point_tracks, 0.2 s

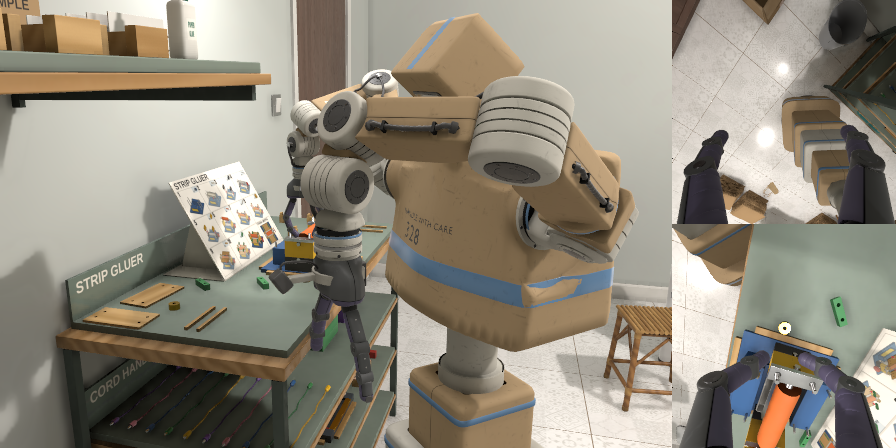R -81 22 1578, 1 97 25, -100 0 3, 33, tips 0 -25 146, 0 25 146. L 4 180 765, 1 97 24, -42 -21 88, 126, tips 0 75 146, 0 -74 147. Base. Camera 1354, -1 -97 -24
0: (303.3, 186.8, 1.548)
1: (314.3, 231.1, 1.577)
2: (294.5, 231.2, 1.578)
3: (0.000, -0.025, 0.146)
4: (0.000, 0.025, 0.146)
10: (337.3, 274.3, 0.736)
11: (315.9, 340.5, 0.830)
12: (364.8, 388.6, 0.701)
13: (0.000, 0.075, 0.146)
14: (0.000, -0.074, 0.147)
base: (0.000, 0.000, 0.000)

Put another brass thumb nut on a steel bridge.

0: (302.9, 198.2, 1.549)
1: (314.0, 242.5, 1.577)
2: (294.1, 242.5, 1.579)
3: (0.000, -0.024, 0.146)
4: (0.000, 0.024, 0.146)
10: (337.6, 273.9, 0.737)
11: (316.1, 340.2, 0.830)
12: (365.0, 388.1, 0.702)
